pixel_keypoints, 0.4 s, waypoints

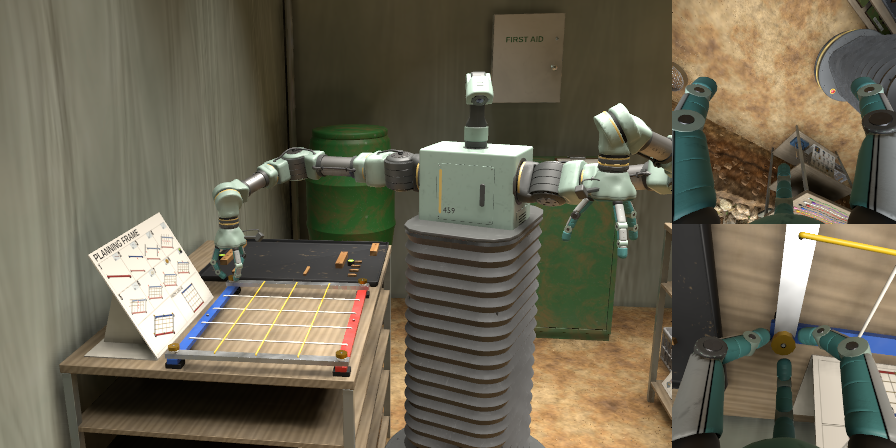R -316 152 2115, 2 97 26, -49 24 -84, 36, tips 0 -26 146, 23 12 146, -23 13 146. L 568 34 1453, 2 97 26, -86 -11 49, 142, tips 0 82 147, 71 -41 147, -71 -41 147. Base. Camera 743, -2 -97 -26

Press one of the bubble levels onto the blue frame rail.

R393500511397549516391560509t500496500i503502500m497502500 L773439500 B500500500
